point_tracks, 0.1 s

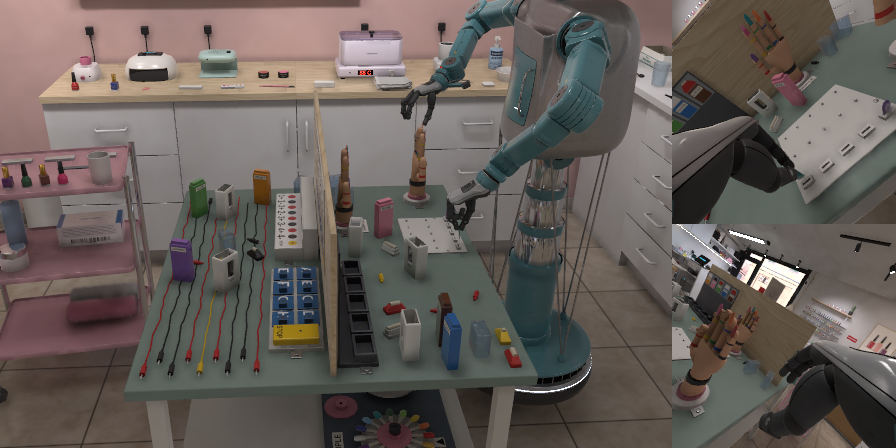R 262 -343 2261, -26 96 7, -82 -18 -54, 58, tips 15 10 124, 21 83 125, 4 83 125. L 330 5 1874, 0 89 45, 100 -2 6, 0, tips 15 -40 124, 17 -52 125, 6 -44 68. Base. Camera 921, 0 -89 -45
0: (425.6, 81.3, 2.253)
1: (424.7, 120.6, 2.283)
2: (406.4, 114.2, 2.240)
3: (0.015, 0.010, 0.124)
4: (0.021, 0.083, 0.125)
5: (0.004, 0.083, 0.125)
10: (461.6, 184.0, 1.820)
11: (461.4, 224.9, 1.875)
12: (454.1, 225.1, 1.874)
13: (0.015, -0.040, 0.124)
14: (0.017, -0.052, 0.125)
15: (0.006, -0.044, 0.068)
base: (0.000, 0.000, 0.000)

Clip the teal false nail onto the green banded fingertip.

0: (425.6, 81.3, 2.253)
1: (424.7, 120.6, 2.283)
2: (406.5, 114.2, 2.240)
10: (459.9, 166.7, 1.824)
11: (459.2, 208.1, 1.879)
12: (451.8, 208.2, 1.877)
13: (0.016, -0.051, 0.119)
14: (0.019, -0.039, 0.121)
15: (0.006, -0.044, 0.065)
